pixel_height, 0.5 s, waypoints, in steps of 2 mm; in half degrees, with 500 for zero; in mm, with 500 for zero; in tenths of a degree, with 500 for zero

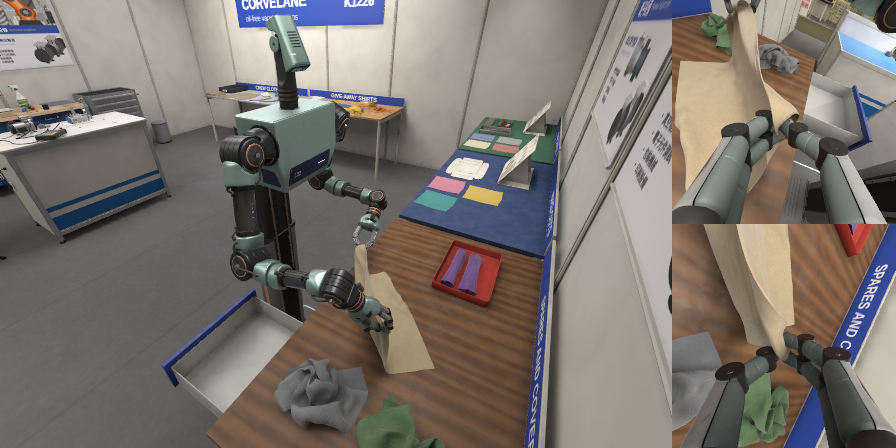R 129 727 566, 57 82 12, 82 -58 6, 0, tips 0 -6 146, 12 4 146, -12 4 147. L 86 728 947, -38 46 -81, -92 -24 30, 0, tips 0 2 145, 12 -4 148, -12 -2 146. Base. Camera 1716, -1 55 84, 100 2 0

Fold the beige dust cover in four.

R383326494500500500500t500526484i500480489m500479488 L359246494500500500500t500474483i500524487m500520488 B500500500
